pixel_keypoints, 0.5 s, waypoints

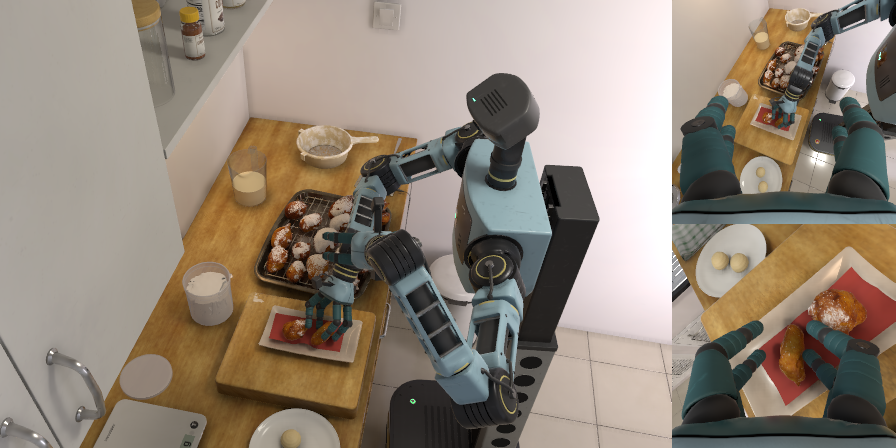R -32 253 1522, -36 93 9, -66 -32 68, 44, tips 18 -29 131, 19 31 131, -19 30 131, -19 -30 131. L 49 41 1186, -19 -5 98, 98 -1 19, 112, tips 19 66 131, 19 -66 131, -19 -66 131, -19 66 131. Base. Camera 2219, 1 -73 -68

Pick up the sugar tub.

R510540473499618474484604471t500500500i500499500m500500500r500500500 L542539500559530500491532500 B500500500
